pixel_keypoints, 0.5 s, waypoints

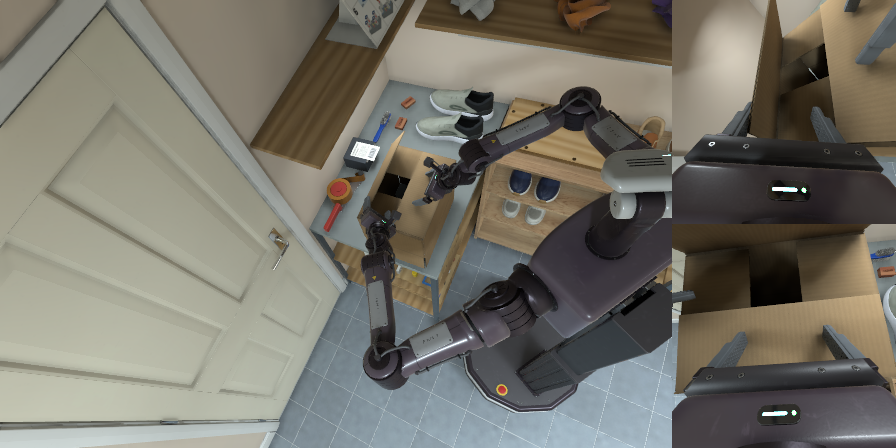R 299 -122 1413, -36 13 92, 44 -85 29, 110. L 139 -56 1375, 6 -60 80, 79 52 33, 80. Base. Camera 2394, -23 -41 -88

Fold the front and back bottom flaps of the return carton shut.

R606434502578471501593421503 L533499490553483482527463506 B500500500
